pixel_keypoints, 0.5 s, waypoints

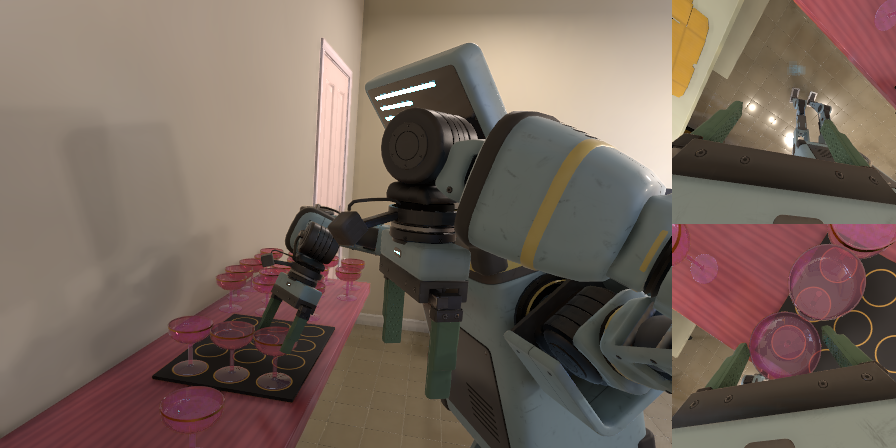R -123 226 896, -43 90 -10, -53 -16 83, 101. L 78 133 454, -6 99 14, -22 -15 96, 110. Base. Camera 465, 6 -99 -14

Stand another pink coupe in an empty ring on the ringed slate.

R464569485452667484427636486 L584521501 B500500500
